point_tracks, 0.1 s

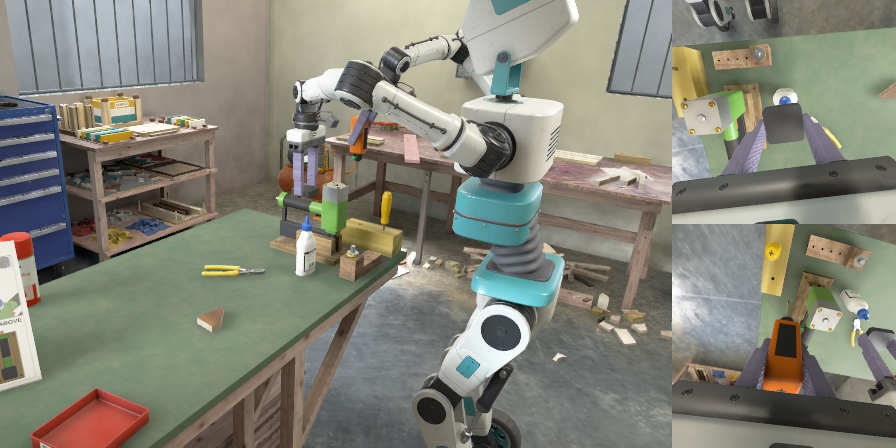R 60 -255 1624, -42 77 49, -46 29 -84, 42. L -85 -99 1485, -4 94 35, -46 29 -84, 59. Base. Camera 1429, 5 -94 -35
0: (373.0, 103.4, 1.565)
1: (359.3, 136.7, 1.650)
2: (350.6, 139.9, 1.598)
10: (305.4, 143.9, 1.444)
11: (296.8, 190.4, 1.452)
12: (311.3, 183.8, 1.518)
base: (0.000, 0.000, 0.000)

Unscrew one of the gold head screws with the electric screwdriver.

0: (369.0, 91.1, 1.524)
1: (353.5, 126.0, 1.603)
2: (346.6, 128.6, 1.558)
10: (294.4, 157.5, 1.421)
11: (286.6, 204.1, 1.433)
12: (299.5, 197.6, 1.492)
